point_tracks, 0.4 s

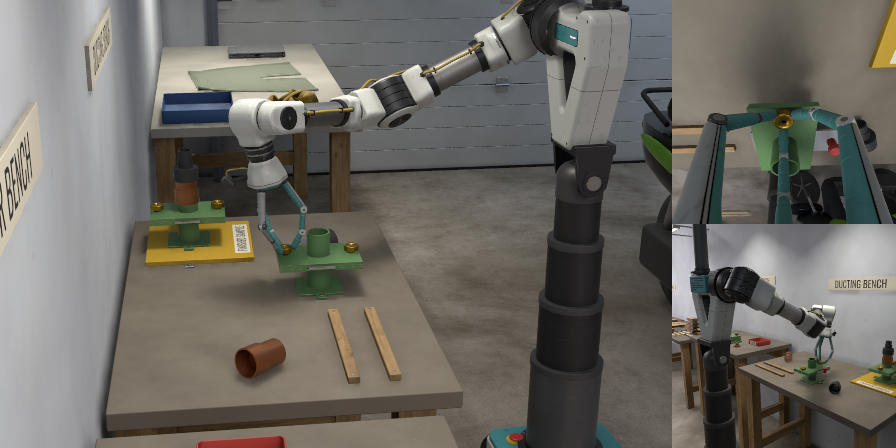R -112 48 2237, 20 91 35, 40 -41 82, 25, tips 0 -18 198, 15 9 198, -18 10 199. Camera 1707, 0 -94 -33
0: (270.1, 193.8, 2.194)
1: (278.2, 249.8, 2.218)
2: (287.3, 241.0, 2.255)
3: (0.000, -0.018, 0.198)
4: (0.015, 0.009, 0.198)
5: (-0.018, 0.010, 0.199)

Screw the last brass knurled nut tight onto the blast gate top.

0: (270.5, 192.2, 2.193)
1: (279.9, 248.3, 2.215)
2: (287.1, 239.4, 2.255)
3: (0.000, -0.019, 0.198)
4: (0.017, 0.009, 0.198)
5: (-0.019, 0.011, 0.199)
